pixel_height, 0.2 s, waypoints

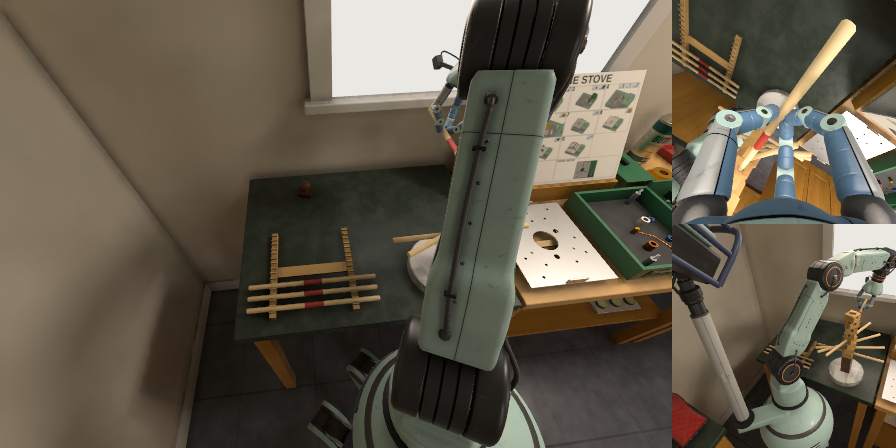R 259 389 605, -22 96 -18, 96 24 11, 5, tips 0 -14 145, 5 7 142, -6 7 143. Base. Head -52 51. Camera 682, 0 78 63, 100 0 0

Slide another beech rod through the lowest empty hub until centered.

R449133293500500500495t500516491i488490490m512490490
